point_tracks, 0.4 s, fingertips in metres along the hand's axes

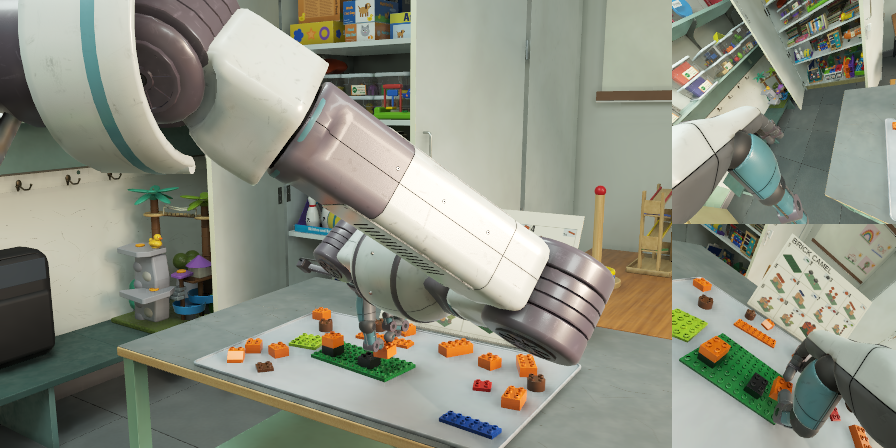R 94 229 1305, 10 97 23, 63 -24 74, 7, tips 24 38 133, 27 76 135, 9 55 81. L -435 -188 1373, 1 98 18, 14 18 -97, 119, tips 22 14 152, 30 -130 154, 6 -130 154. Camera 522, -1 -98 -18
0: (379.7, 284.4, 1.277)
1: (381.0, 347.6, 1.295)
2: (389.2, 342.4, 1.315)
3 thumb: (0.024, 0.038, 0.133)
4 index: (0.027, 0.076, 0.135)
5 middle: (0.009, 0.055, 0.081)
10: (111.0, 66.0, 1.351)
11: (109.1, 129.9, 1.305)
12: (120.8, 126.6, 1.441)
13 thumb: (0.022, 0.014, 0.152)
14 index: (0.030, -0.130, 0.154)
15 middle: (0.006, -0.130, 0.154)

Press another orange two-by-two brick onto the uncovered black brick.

0: (358.4, 282.3, 1.303)
1: (363.4, 343.7, 1.321)
2: (370.4, 339.9, 1.334)
3 thumb: (0.025, 0.045, 0.131)
4 index: (0.028, 0.069, 0.132)
5 middle: (0.009, 0.056, 0.079)
10: (110.9, 65.8, 1.351)
11: (109.1, 129.7, 1.305)
12: (120.8, 126.4, 1.441)
